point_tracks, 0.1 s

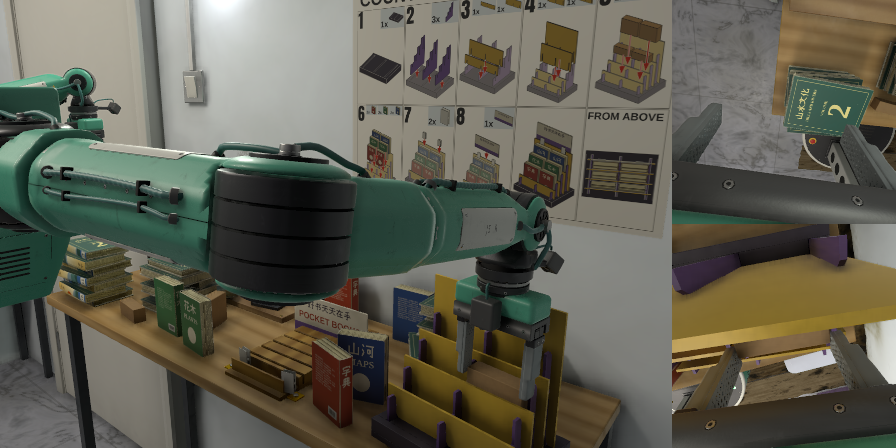R 208 198 720, -2 98 22, 67 18 -72, 82. L -636 -150 1420, 1 97 24, 73 16 -67, 110. Base. Camera 1283, -1 -97 -24
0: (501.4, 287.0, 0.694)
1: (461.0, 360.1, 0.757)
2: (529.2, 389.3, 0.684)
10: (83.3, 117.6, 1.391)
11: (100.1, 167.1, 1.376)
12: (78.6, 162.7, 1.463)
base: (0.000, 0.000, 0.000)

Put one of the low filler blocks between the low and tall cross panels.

0: (501.0, 287.2, 0.695)
1: (456.1, 358.2, 0.763)
2: (534.3, 391.7, 0.679)
10: (83.2, 117.6, 1.390)
11: (100.1, 167.1, 1.376)
12: (78.6, 162.7, 1.463)
